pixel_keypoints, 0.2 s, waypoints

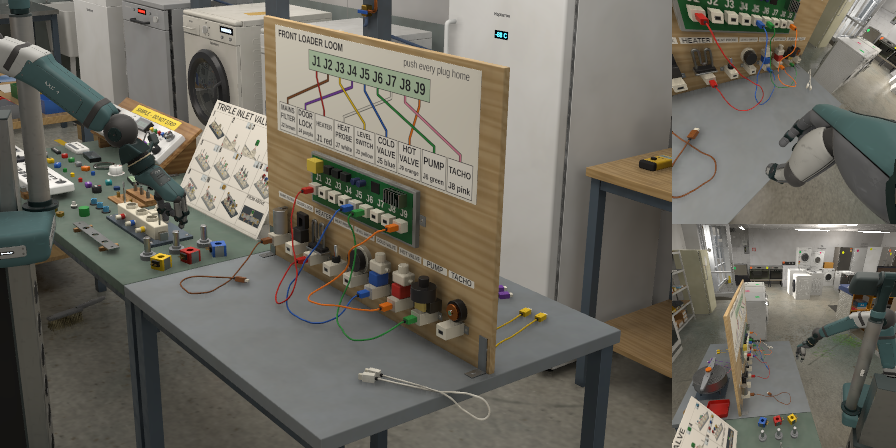R -373 -10 2340, 1 80 60, 81 34 -47, 19, tips 15 23 124, 15 71 126, 6 43 74. Base. Camera 995, -1 -94 -33

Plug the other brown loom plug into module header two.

R332428500333489499343496500i500500500m500500500 B556502547
